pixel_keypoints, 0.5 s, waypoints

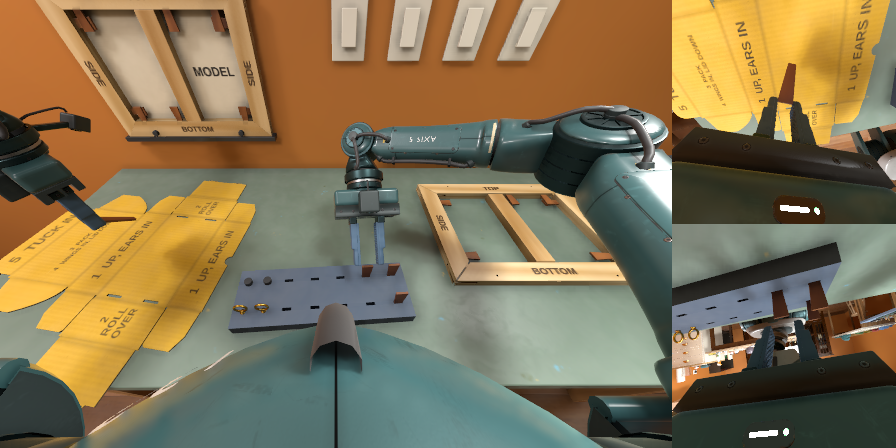R 58 61 399, 5 100 -7, 100 -5 5, 29. L -428 -9 390, 0 68 73, 87 36 -34, 19. Base. Head 0 47. Camera 1217, 0 -68 -73

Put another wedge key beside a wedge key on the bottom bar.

R527458524518556524544554524 L185398500258494509253488492 B500500500
